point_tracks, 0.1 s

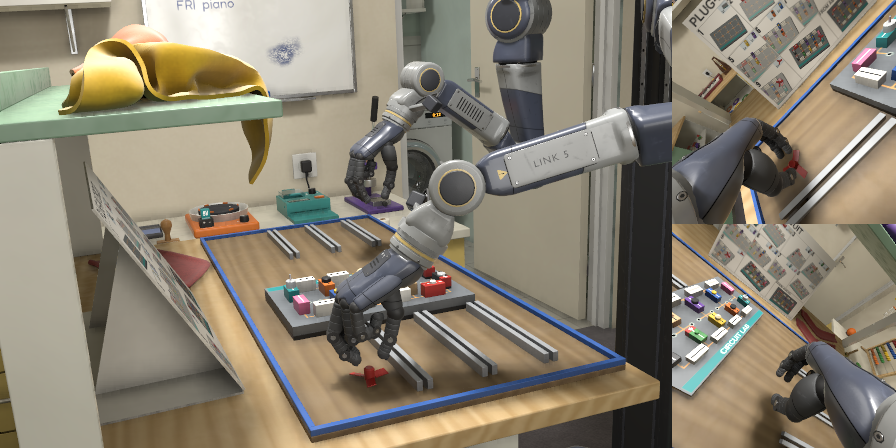R 75 -57 1345, 6 97 25, -95 14 -29, 25, tips 15 27 124, 24 67 125, 6 67 126, -10 40 66, -21 39 59. L 43 162 897, 6 97 24, 99 -8 7, 21, tips 15 -30 124, 24 -65 125, 6 -66 125, -10 -40 66, -21 -39 59. Base. Camera 424, -6 -97 -24
0: (370.7, 130.5, 1.315)
1: (384.8, 191.6, 1.352)
2: (362.9, 194.6, 1.339)
3: (0.015, 0.027, 0.124)
4: (0.024, 0.067, 0.125)
5: (0.006, 0.067, 0.126)
6: (-0.010, 0.040, 0.066)
7: (-0.021, 0.039, 0.059)
10: (363.5, 259.9, 0.868)
11: (384.4, 348.1, 0.898)
12: (352.6, 351.2, 0.895)
13: (0.015, -0.030, 0.124)
14: (0.024, -0.065, 0.125)
15: (0.006, -0.066, 0.125)
16: (-0.010, -0.040, 0.066)
17: (-0.021, -0.039, 0.059)
base: (0.000, 0.000, 0.000)

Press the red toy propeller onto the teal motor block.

0: (370.7, 130.5, 1.315)
1: (384.9, 191.6, 1.352)
2: (362.9, 194.6, 1.339)
5: (0.006, 0.067, 0.125)
10: (363.7, 269.9, 0.871)
11: (383.2, 357.6, 0.902)
12: (353.9, 360.5, 0.899)
14: (0.023, -0.063, 0.125)
15: (0.006, -0.063, 0.125)
16: (-0.010, -0.041, 0.066)
17: (-0.021, -0.039, 0.060)
